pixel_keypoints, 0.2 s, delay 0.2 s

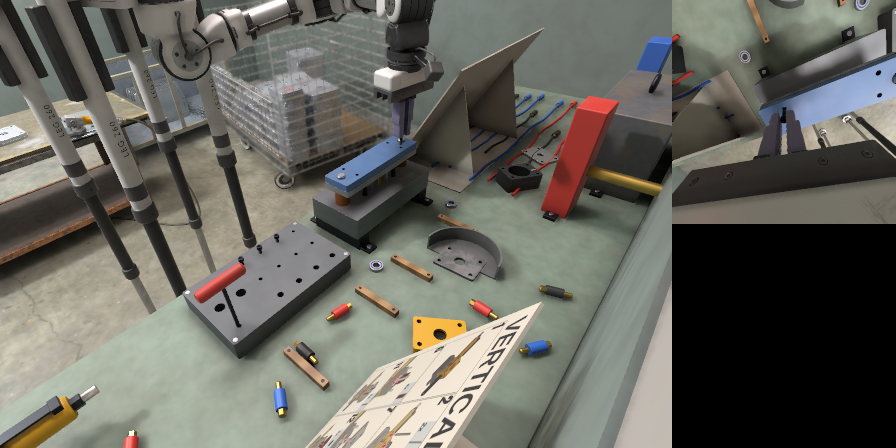R 131 -189 749, 6 78 62, -80 41 -45, 8. Base. Camera 1343, -5 -78 -62

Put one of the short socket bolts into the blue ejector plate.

R569270504568361501561365507 B500500500
